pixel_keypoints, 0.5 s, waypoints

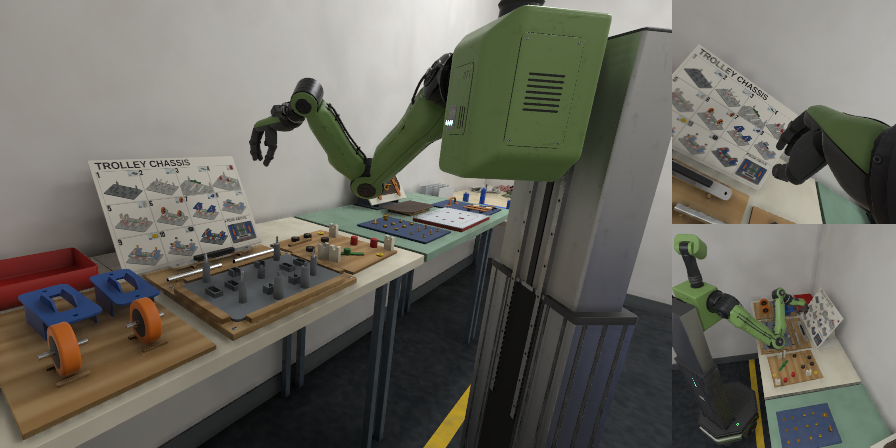R -198 -176 983, -25 85 46, -69 -49 53, 22, tips 15 28 125, 24 65 126, 6 65 125, -10 40 66. Base. Camera 383, 6 -96 -26

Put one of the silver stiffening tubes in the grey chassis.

R427445570430510547420502554t500500500i500500500m500500500r500500500 B500500500
